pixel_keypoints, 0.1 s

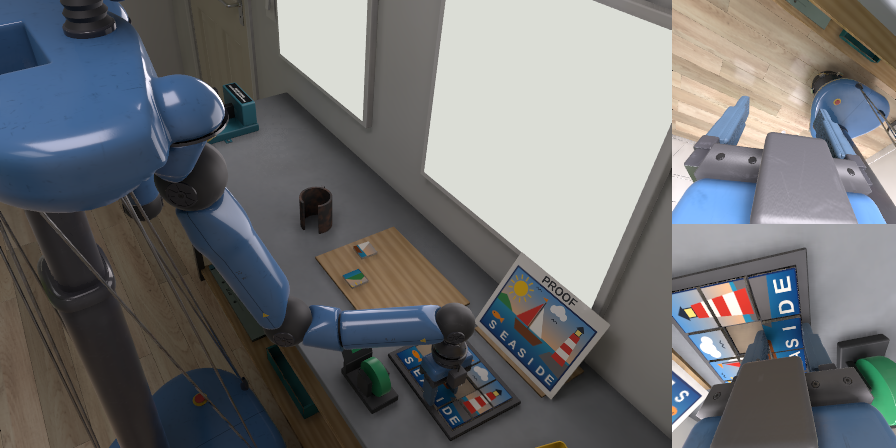R 222 356 1230, 0 76 65, -88 30 -36, 49. L -589 -96 1811, -1 76 65, 75 43 -50, 94. Base. Camera 1092, 1 -76 -64

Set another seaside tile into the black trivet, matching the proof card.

R610697501619737503586761499 L304405500 B500500500
